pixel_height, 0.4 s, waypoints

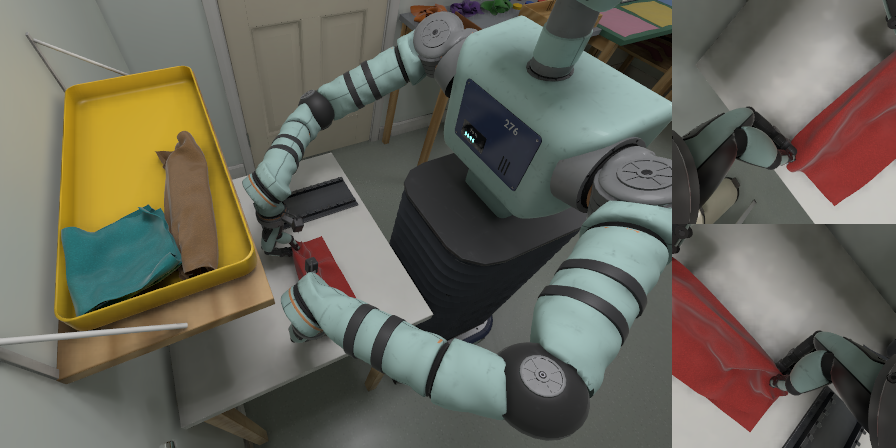R -81 668 416, 57 80 18, -72 59 -36, 0, tips 12 30 105, 17 42 105, 3 43 105. L -9 665 236, 51 80 30, 75 -59 30, 0, tips 9 -34 104, 16 -36 103, 4 -43 106. Base. Camera 709, 2 80 59, 100 -3 0

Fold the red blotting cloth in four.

R285255028500500501500t504523490i499486494m501492496 L311332029500500501500t505483493i500507497m500507496 B500500500
